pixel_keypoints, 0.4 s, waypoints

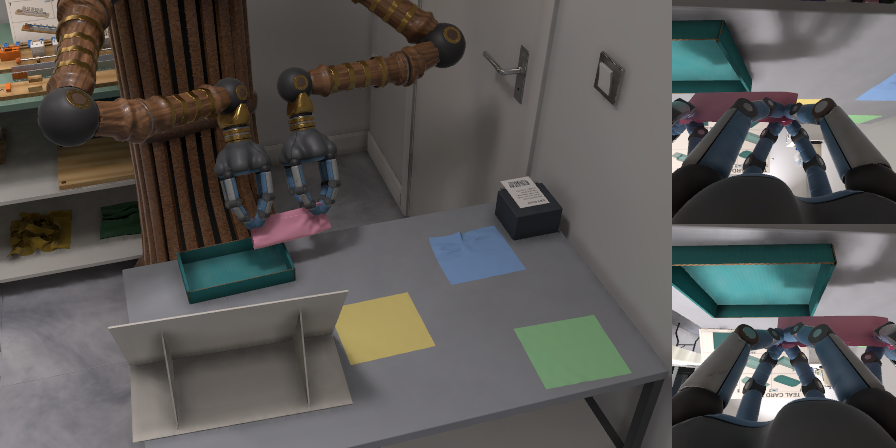R -183 -6 1881, 19 98 5, 84 -13 -53, 3, tips 0 -11 177, 12 -1 177, -2 12 177, -12 1 177. L -41 -36 1915, 19 98 5, 51 -14 85, 4, tips 0 13 177, 13 2 176, -1 -11 176, -13 -1 176. Base. Camera 1296, -1 -78 -62

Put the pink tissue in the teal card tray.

R354456467362536473368536475t500505497i492501496m502491495r507499496 L422435468433513474429516476t500497498i495498497m501507496r507501496 B500500500
